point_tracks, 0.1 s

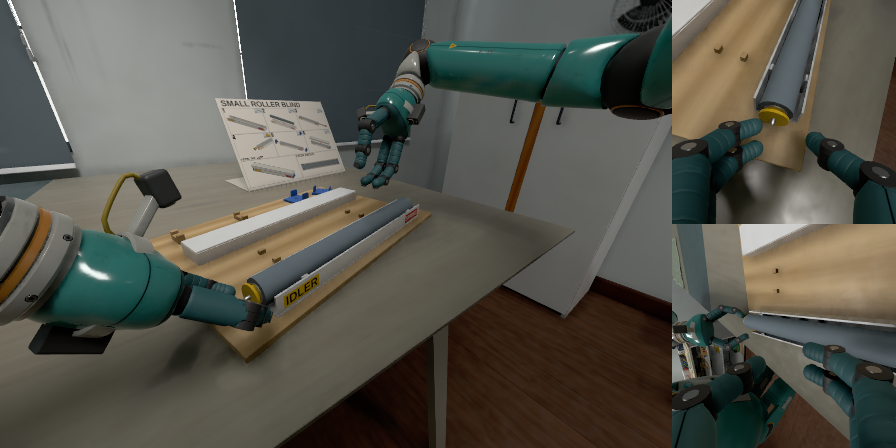R 51 -88 411, -45 87 -21, 44 42 79, 34, tips 0 -26 145, 12 25 147, -12 26 147. L -101 86 258, 40 42 82, 88 6 -46, 40, tips 0 29 145, 12 -28 146, -12 -27 146. Base. Head -45 24. Camera 227, 0 -91 -41
0: (395.6, 111.6, 0.436)
1: (360.2, 158.5, 0.390)
2: (371.8, 178.1, 0.433)
3: (0.000, -0.026, 0.145)
4: (0.012, 0.025, 0.147)
5: (-0.012, 0.026, 0.147)
10: (100.3, 279.2, 0.160)
11: (257.9, 313.5, 0.244)
12: (217.0, 300.7, 0.271)
13: (0.000, 0.029, 0.145)
14: (0.012, -0.028, 0.146)
15: (-0.012, -0.027, 0.146)
base: (0.000, 0.000, 0.000)
head: (-0.784, 0.419)

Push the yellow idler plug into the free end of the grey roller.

0: (395.7, 111.9, 0.436)
1: (360.3, 158.8, 0.390)
2: (371.8, 178.4, 0.433)
5: (-0.012, 0.025, 0.147)
10: (118.0, 272.4, 0.154)
11: (272.6, 315.0, 0.236)
12: (228.8, 300.8, 0.264)
15: (-0.012, -0.028, 0.146)
